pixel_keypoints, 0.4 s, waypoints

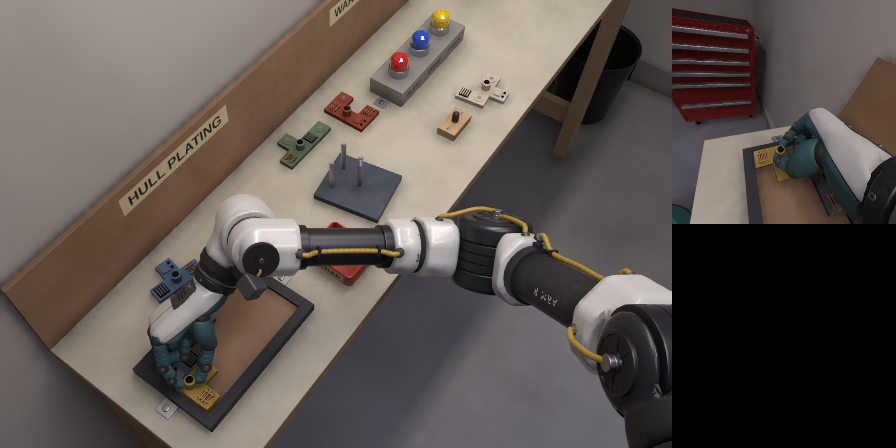R -196 205 959, 6 89 45, -94 20 -27, 3, tips 15 34 124, 16 60 125, 7 44 70, -10 40 61, -21 39 56. Base. Camera 945, 0 -57 -82

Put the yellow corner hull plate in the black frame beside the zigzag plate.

R337607487359718488345724489t501509498i501491497m500500496r500500496l500501497 B500500500
